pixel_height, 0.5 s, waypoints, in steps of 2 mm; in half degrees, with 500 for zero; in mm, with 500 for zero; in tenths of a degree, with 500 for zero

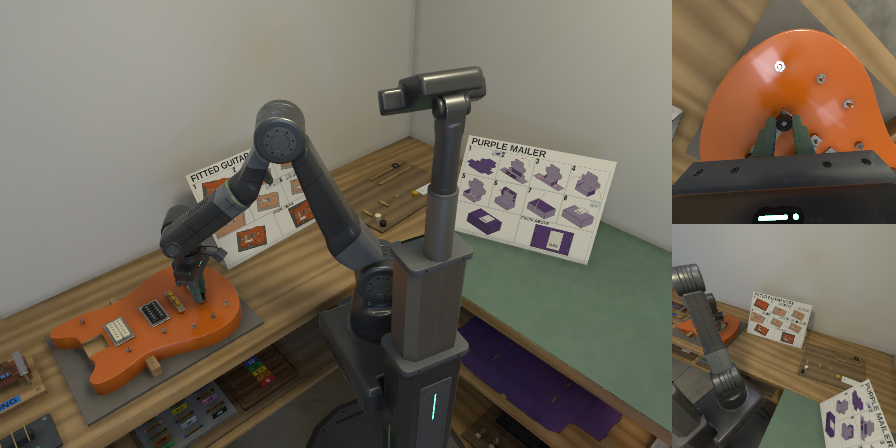R -392 927 988, 1 100 0, -14 0 -99, 20. Base. Camera 1869, -2 59 81, 100 4 0

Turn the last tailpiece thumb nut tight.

R199293471500526500480
